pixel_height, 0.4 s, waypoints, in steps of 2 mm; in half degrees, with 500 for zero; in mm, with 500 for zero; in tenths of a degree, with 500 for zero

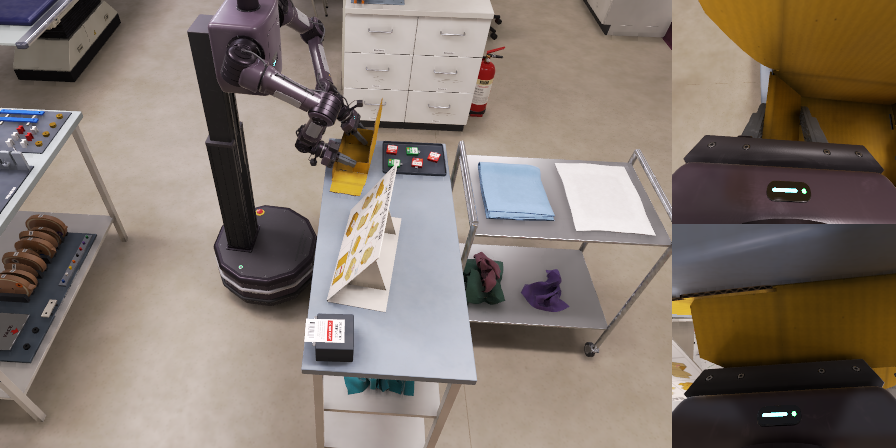R 80 1311 1555, 92 35 -19, 20 0 98, 2. L 139 1325 1739, 66 74 -13, -20 0 -98, 46. Base. Camera 2181, 1 73 68, 100 -1 0

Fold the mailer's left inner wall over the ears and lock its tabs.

R352163434500500501499 L365136428501500499490 B500500500
